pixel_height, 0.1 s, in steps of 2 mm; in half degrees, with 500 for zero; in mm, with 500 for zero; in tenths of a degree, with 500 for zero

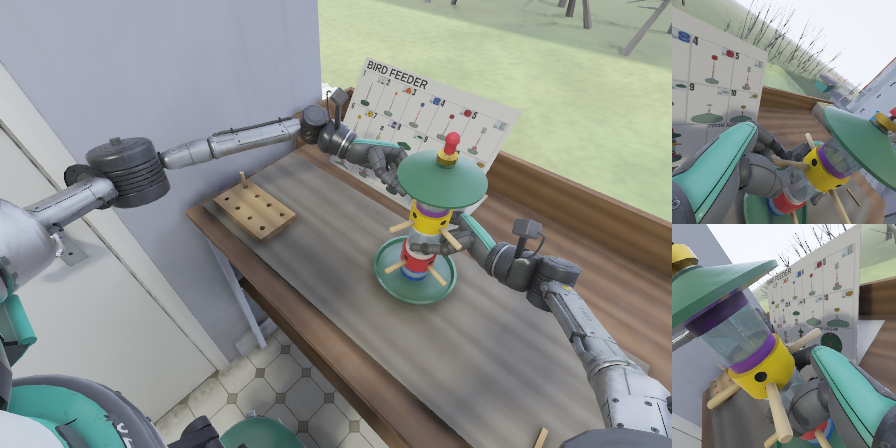R 150 462 386, -89 40 23, 25 0 97, 43, tips 16 18 124, 24 74 125, 7 78 125, -10 43 56, -22 41 51. L 125 408 454, 41 39 -82, -88 -7 -48, 1, tips 20 -39 123, 16 -65 126, 6 -44 74, -10 -40 66, -21 -39 60. Base. Camera 1538, -1 74 67, 100 1 0

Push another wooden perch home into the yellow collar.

R417234538500500501485t505547481i498476494m498477492r500499501l501500501 L405188565500497500501t500500500i500500500m500499501r500500500l500500500
